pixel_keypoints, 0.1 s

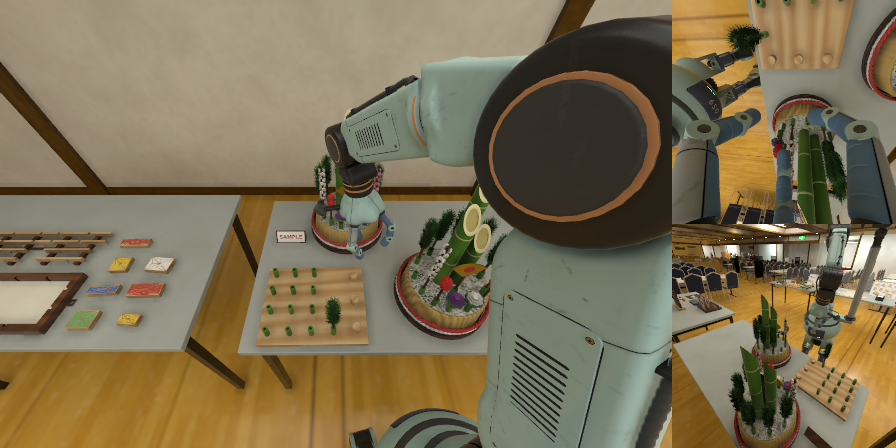R 75 45 602, 19 76 63, 52 -62 59, 61, tips 0 -38 147, 33 19 147, -33 19 147. Base. Camera 817, 0 -68 -73

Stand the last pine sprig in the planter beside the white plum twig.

R507492476509569475521535478t500500500i500500500m500500500
